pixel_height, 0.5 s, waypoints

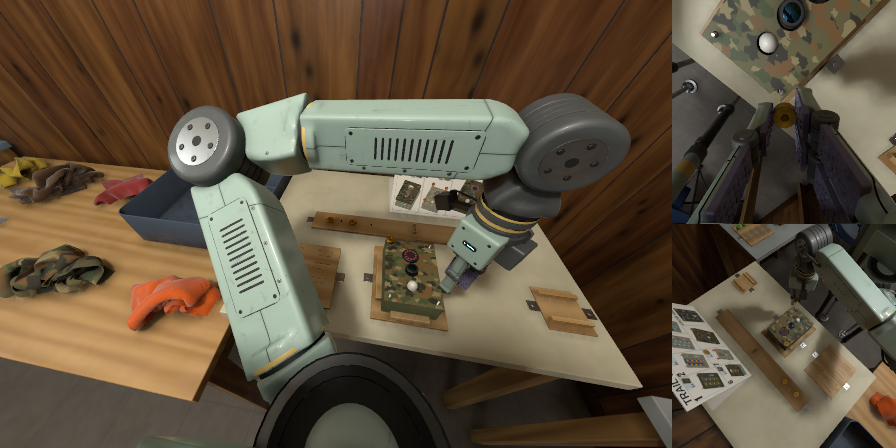R 204 341 203, 0 100 2, 84 -1 54, 18. Base. Camera 489, 0 71 70, 100 0 0

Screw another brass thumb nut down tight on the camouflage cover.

R449287126498486500494 B500500500
